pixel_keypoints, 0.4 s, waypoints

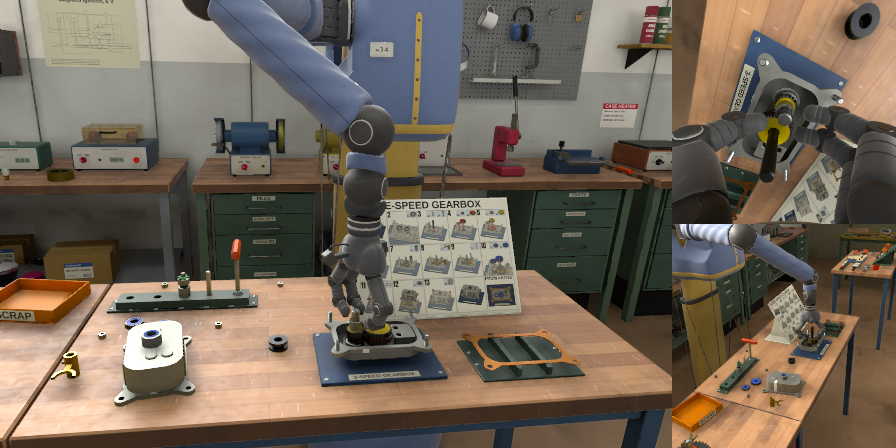R 47 183 964, -2 95 30, -49 -27 83, 37, tips 0 -31 159, 15 32 160, -15 25 160. Base. Camera 552, 2 -95 -31

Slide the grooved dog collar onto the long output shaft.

R526552499532649497514628502t500499500i500499500m500505500 B500500500
